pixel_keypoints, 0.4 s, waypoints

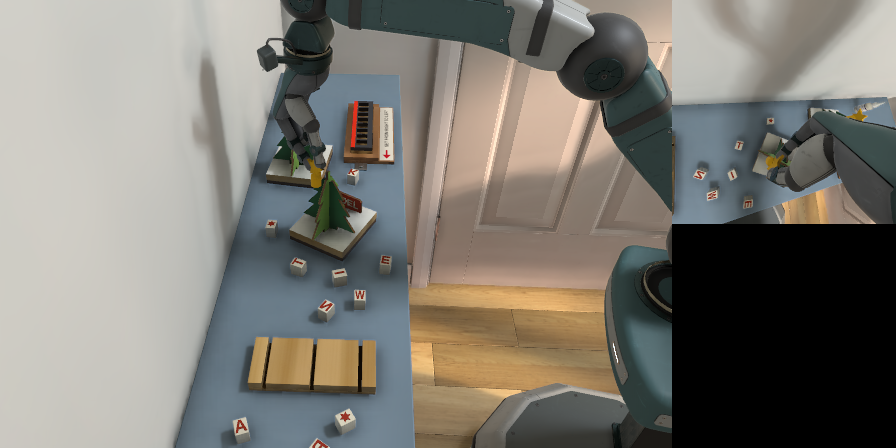R -35 -94 827, 34 92 21, -52 0 85, 7, tips 15 30 125, 15 59 126, 6 44 67. Base. Camera 660, -1 -74 -67

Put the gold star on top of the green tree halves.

R444268498488375520479379509t500508498i501492498m500500500 B500500500
